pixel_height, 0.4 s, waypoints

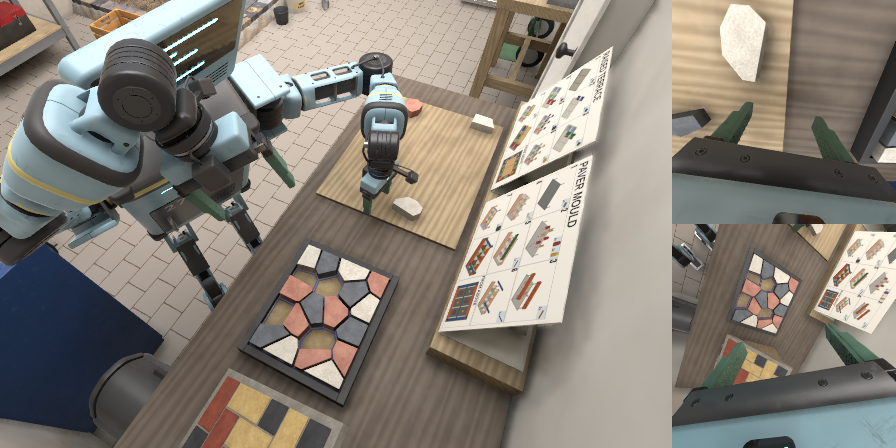R -129 431 342, 36 93 4, 90 -36 23, 110. L 104 841 648, 0 100 -1, -61 0 -79, 83. Base. Camera 927, -1 83 56, 100 1 0

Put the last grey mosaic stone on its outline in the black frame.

R251194495 L383164081500449500500 B500500500
